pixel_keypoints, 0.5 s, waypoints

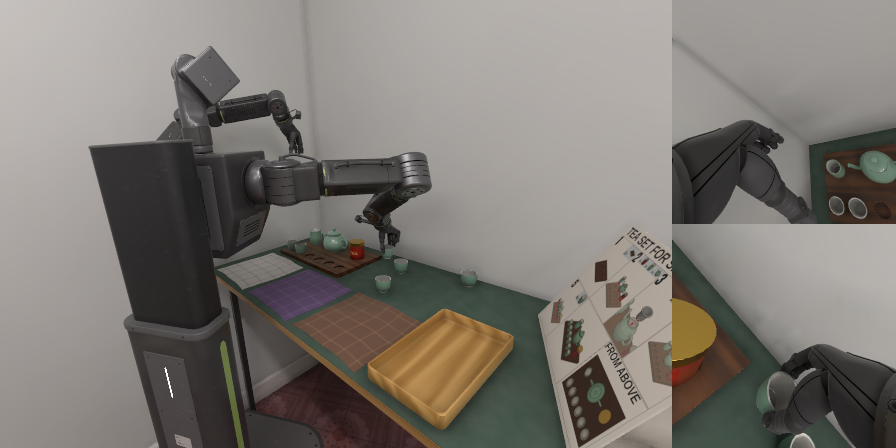R 195 94 1175, 6 96 27, 63 -24 74, 40, tips 12 11 104, 20 64 105, 5 64 105, -8 34 48, -18 34 43. L -158 -285 1225, 6 96 27, -30 27 -91, 81, tips 13 10 103, 18 -89 104, 3 -90 105, -11 -90 102, -24 -88 86. Base. Camera 483, -6 -96 -27

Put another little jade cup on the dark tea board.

R529489453527540459534534451t501512498i500496499m500494499r500500499l500501499 L457344500 B500500500
